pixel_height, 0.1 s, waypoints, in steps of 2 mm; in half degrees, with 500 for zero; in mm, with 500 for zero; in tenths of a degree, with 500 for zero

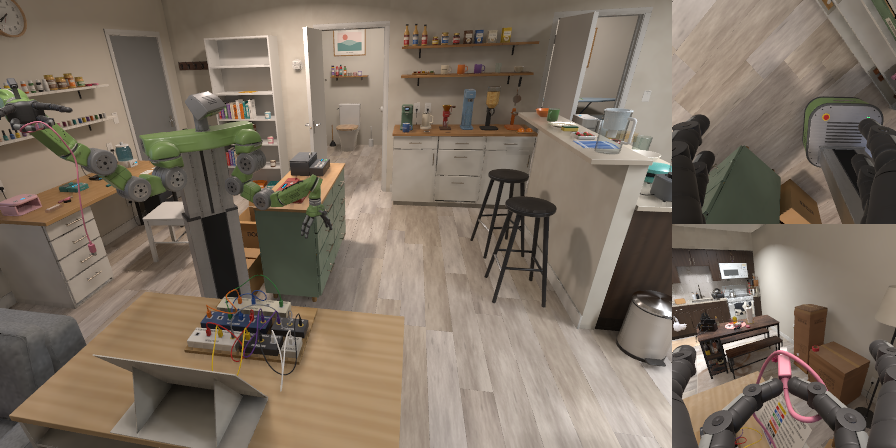R -831 147 1039, 74 14 -66, -67 0 -75, 126, tips 18 -83 142, 18 82 143, -18 10 145, -18 -8 143. L -127 834 1699, 0 100 0, -82 0 -58, 126, tips 18 74 147, 18 -74 147, -18 -74 147, -18 74 147. Base. Camera 1775, -2 43 90, 100 4 0

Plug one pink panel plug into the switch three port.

R034120814499500501499t500501501i500499501m500486494r500514493 L316230470500500500500 B500500500
